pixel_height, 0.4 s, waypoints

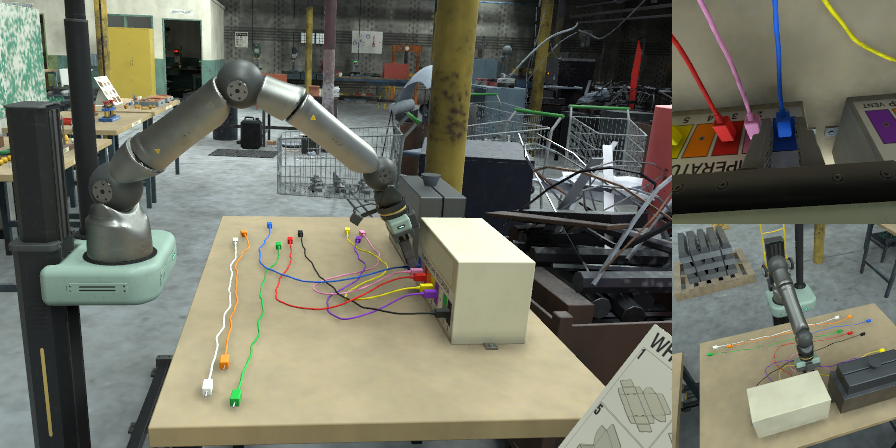R 192 462 1360, 38 93 3, -9 0 100, 23. Base. Camera 533, 1 27 96, 100 -3 0

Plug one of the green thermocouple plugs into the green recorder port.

R397249108500512500505 B500500500
